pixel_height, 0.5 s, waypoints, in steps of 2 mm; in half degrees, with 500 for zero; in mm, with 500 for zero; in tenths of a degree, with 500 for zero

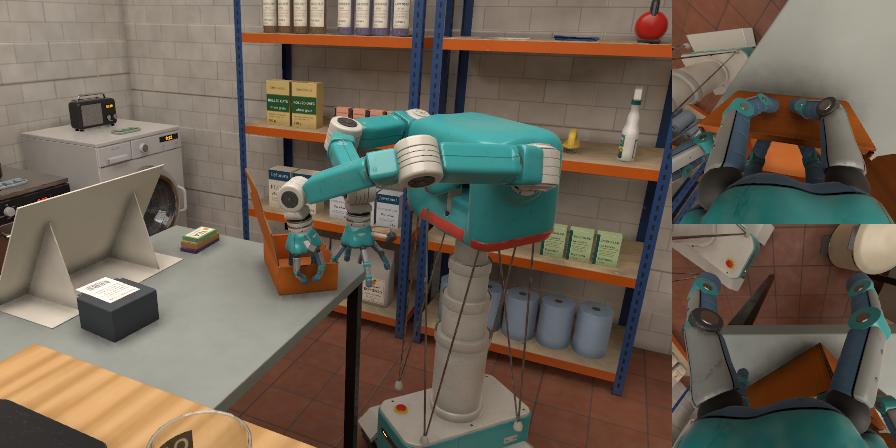R 63 587 1289, 1 100 0, -95 1 -31, 126, tips 0 -80 119, 79 0 119, 0 73 122, -79 0 119. L -57 582 1241, 14 99 4, -45 10 -89, 15, tips 0 17 123, 17 0 122, 0 -11 120, -11 0 121. Base. Camera 1424, 1 34 94, 100 -2 0

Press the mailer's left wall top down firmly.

R358261430500503500500t500500500i500500500m500508496r500500500 L307276421500500500498t500498499i495498498m498501499r504498498 B500500500
